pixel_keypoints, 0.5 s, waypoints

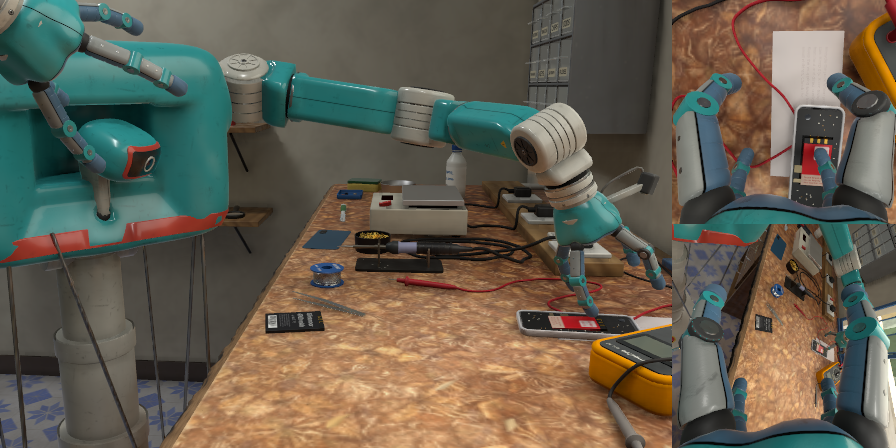R -210 -125 579, 39 32 86, 91 1 -42, 126, tips 0 -73 123, 72 0 123, 0 72 123, -72 0 123. L 364 77 807, 47 86 20, 55 -11 -83, 104, tips 0 59 123, 58 0 123, 0 -59 123, -59 0 123. Camera 308, -1 -98 -22

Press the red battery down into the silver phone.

R169186499 L735478504817593501729596506t500500500i500500500m500500500r500500500
